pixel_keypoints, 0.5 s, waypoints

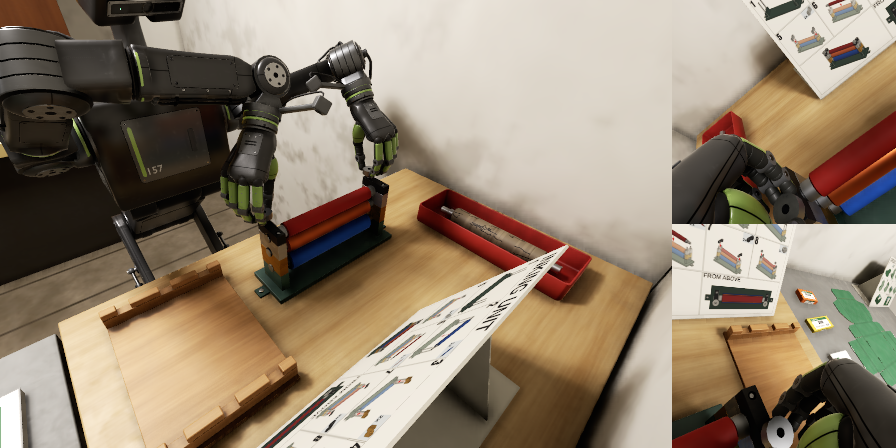R -129 -22 583, -2 80 60, -21 58 -79, 22, tips 14 29 124, 21 67 125, 4 64 125, -12 60 122, -28 63 109. L 71 -125 727, -4 79 61, -65 -48 59, 20, tips 17 -32 123, 22 -67 125, 4 -67 125, -12 -62 121, -27 -63 109. Base. Camera 1321, 3 -80 -60

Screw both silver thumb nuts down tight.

R420387501437472503419492498t501495500i500505500m500505500r500505500l500505500 L537333501527406508536421492t500505500i499495500m500495500r500495500l500495500 B500500500
